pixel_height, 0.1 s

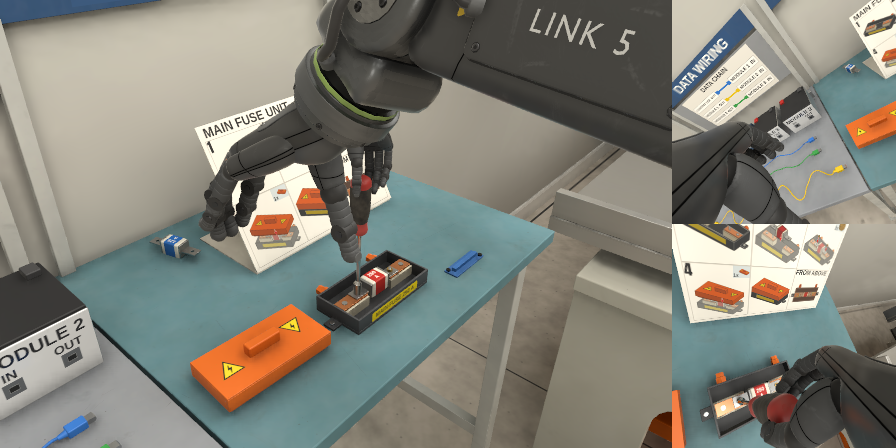R 33 407 787, -7 93 -37, 18 38 91, 30, tips 13 19 104, 18 62 105, 3 61 105, -10 56 102, -23 58 92. L -35 223 358, 0 100 0, 89 0 -46, 81, tips 13 10 103, 18 -89 104, 3 -90 105, -11 -90 102, -24 -88 86. Base. Camera 648, 0 51 86, 100 1 0

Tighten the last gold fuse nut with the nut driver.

R358187241500433500513t500492500i500506500m500505500r500511500l500510500 L290232425500500500500 B500500500
